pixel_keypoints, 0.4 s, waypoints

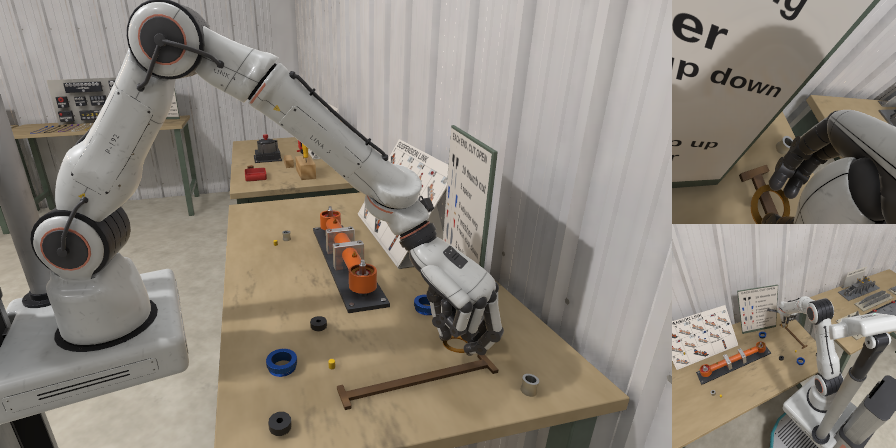R 224 204 763, 3 92 38, 81 21 -55, 27, tips 22 42 176, 33 89 177, 9 92 178, -14 59 85, -30 57 77. Base. Camera 549, -3 -92 -38

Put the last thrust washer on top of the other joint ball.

R577528583566608569582613585t501511497i500497499m499492497r499501497l499501497 B500500500
